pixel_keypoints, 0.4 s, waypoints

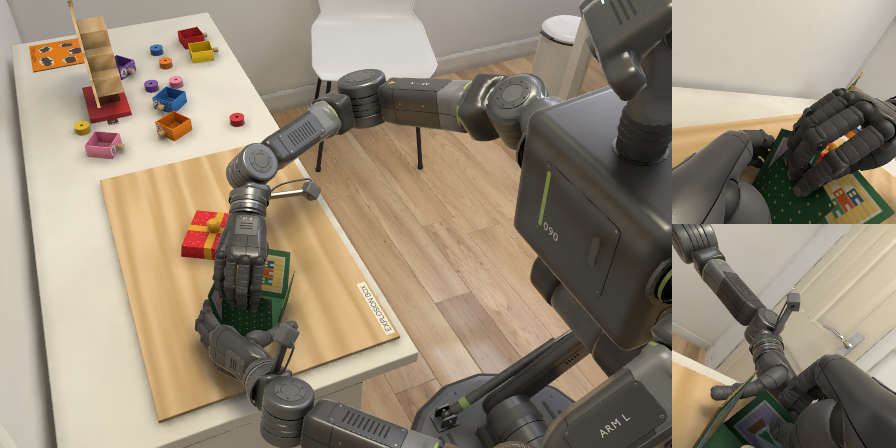R -136 123 1006, -9 97 23, 6 24 -97, 0, tips 15 40 124, 21 54 125, 4 51 124, -12 48 121, -28 50 109. L -143 147 1027, 12 -37 92, 98 19 -5, 96, tips 15 28 113, 21 -113 119, 4 -109 123, -12 -108 121, -28 -106 101. Base. Camera 1664, 1 -72 -69

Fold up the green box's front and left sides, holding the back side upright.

R418508501415612501415619501t498506498i499494498m500498499r500498499l501500500 L390698500446645499377622499t500500500i500500500m500500500r500500500l500500500 B500500500
